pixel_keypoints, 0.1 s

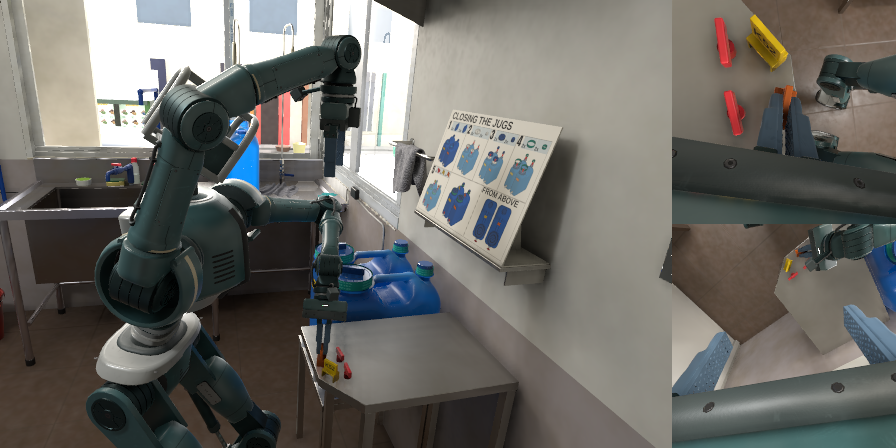R -3 -118 872, -5 95 32, 14 -31 94, 110. L -35 313 1090, -8 97 -23, -100 -7 4, 5. Base. Camera 1482, 6 -95 -32

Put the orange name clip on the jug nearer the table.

R501318500 L490601494482672494489673494 B500500500
